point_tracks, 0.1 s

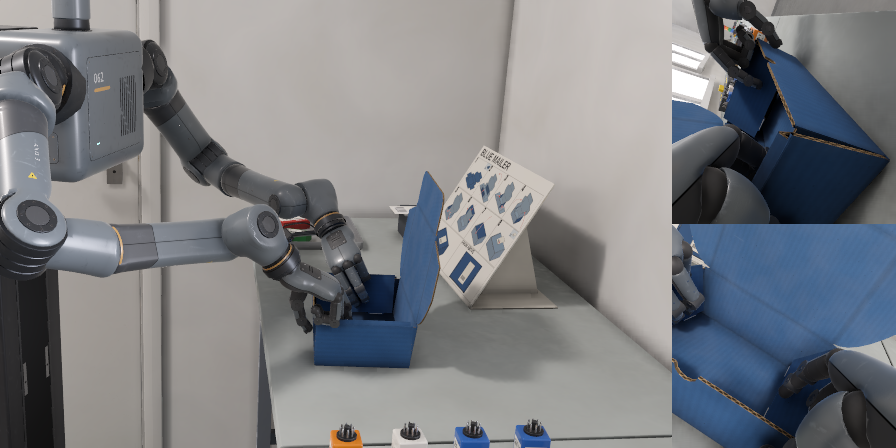R -30 175 1386, -2 90 43, 100 -2 7, 25, tips 23 29 122, 28 97 124, 6 45 74, -13 41 67. L 42 142 1595, 45 86 23, -12 -20 97, 20, tips 16 -27 124, 25 -65 123, 6 -63 123, -14 -43 54. Base. Camera 600, 5 -96 -27
0: (317.9, 263.7, 1.335)
1: (304.1, 326.2, 1.385)
2: (330.5, 325.5, 1.388)
3: (0.023, 0.029, 0.122)
4: (0.028, 0.097, 0.124)
5: (0.006, 0.045, 0.074)
6: (-0.013, 0.041, 0.067)
10: (328.9, 243.1, 1.567)
11: (355.1, 292.8, 1.614)
12: (358.0, 298.7, 1.575)
13: (0.016, -0.027, 0.124)
14: (0.025, -0.065, 0.123)
15: (0.006, -0.063, 0.123)
16: (-0.014, -0.043, 0.054)
base: (0.000, 0.000, 0.000)

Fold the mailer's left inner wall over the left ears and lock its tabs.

0: (318.7, 273.0, 1.340)
1: (303.2, 334.0, 1.391)
2: (329.0, 333.9, 1.395)
5: (0.006, 0.044, 0.074)
6: (-0.013, 0.040, 0.066)
10: (330.6, 253.6, 1.574)
11: (355.7, 304.7, 1.614)
12: (357.5, 308.4, 1.590)
13: (0.017, -0.042, 0.121)
14: (0.025, -0.064, 0.123)
15: (0.006, -0.062, 0.123)
16: (-0.014, -0.043, 0.057)
